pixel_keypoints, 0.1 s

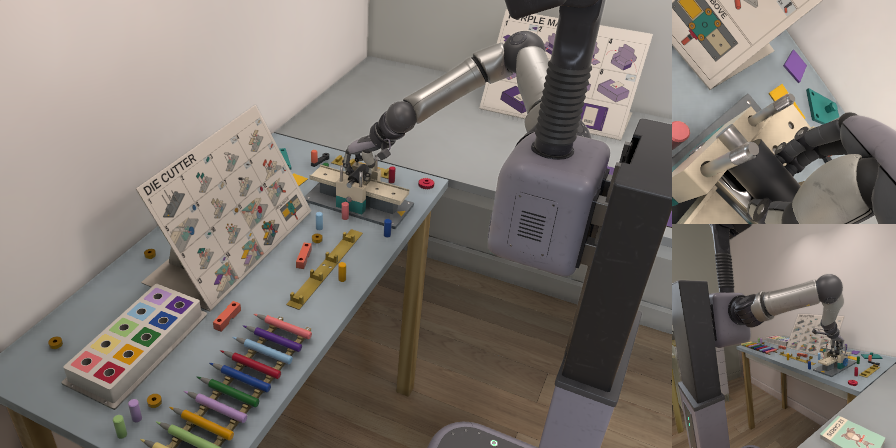R 55 -119 1732, 0 80 60, -88 -28 37, 23, tips 13 21 104, 19 56 105, 5 56 105, -8 37 47. Base. Camera 1007, 0 -81 -59

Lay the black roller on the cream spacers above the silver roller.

R522362501532430500513422501t500498500i499502500m500502500r500500500 B500500500
